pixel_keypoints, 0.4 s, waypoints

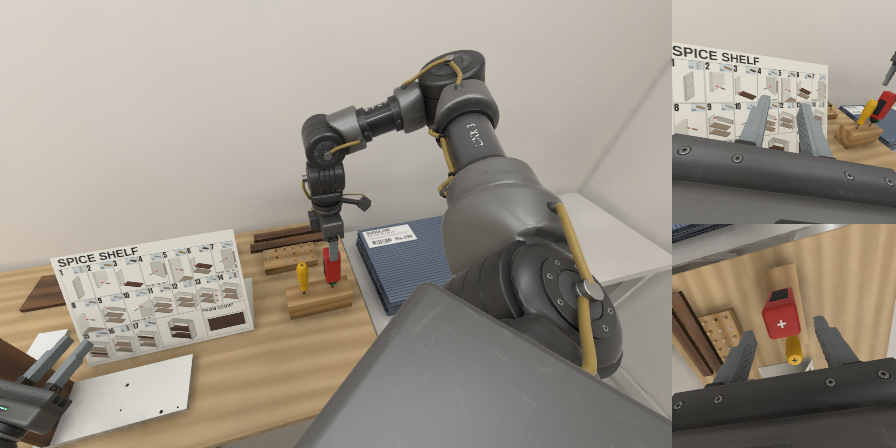R -14 55 720, 4 74 67, 24 64 -73, 66. L -478 223 514, 18 -65 74, 98 12 -13, 32. Base. Head -49 42. Camera 773, 0 -74 -67

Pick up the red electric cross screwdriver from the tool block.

R492480510490517509497552510 L171795500 B500500500
